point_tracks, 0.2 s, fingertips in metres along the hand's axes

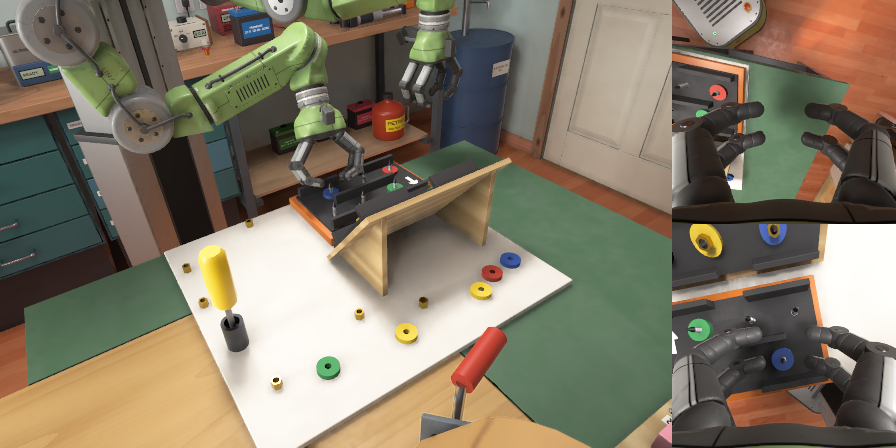R -6 -76 885, 23 96 17, -93 27 -26, 42, tips 18 -29 131, 18 29 130, -18 29 130, -18 -29 131. L 201 -260 985, 7 81 58, 75 -43 50, 39, tips 18 28 131, 18 -28 131, -18 -28 131, -18 28 131. Base. Camera 529, -7 -81 -59
0: (317.3, 120.9, 0.864)
1: (347.0, 179.3, 0.893)
2: (316.9, 187.3, 0.877)
3 thumb: (0.018, -0.029, 0.131)
4 index: (0.018, 0.029, 0.130)
5 middle: (-0.018, 0.029, 0.130)
6 ring: (-0.018, -0.029, 0.131)
10: (432.1, 42.7, 0.915)
11: (438.2, 96.9, 1.000)
12: (420.2, 105.2, 0.970)
13 thumb: (0.018, 0.028, 0.131)
14 index: (0.018, -0.028, 0.131)
15 middle: (-0.018, -0.028, 0.131)
16 ring: (-0.018, 0.028, 0.131)
base: (0.000, 0.000, 0.000)

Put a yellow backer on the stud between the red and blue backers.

0: (320.8, 110.6, 0.824)
1: (351.2, 171.8, 0.859)
2: (319.8, 180.2, 0.841)
4 index: (0.018, 0.030, 0.130)
5 middle: (-0.018, 0.030, 0.130)
6 ring: (-0.018, -0.030, 0.131)
10: (432.1, 42.6, 0.915)
11: (438.1, 96.8, 1.000)
12: (420.3, 105.1, 0.970)
15 middle: (-0.018, -0.029, 0.131)
16 ring: (-0.018, 0.029, 0.131)
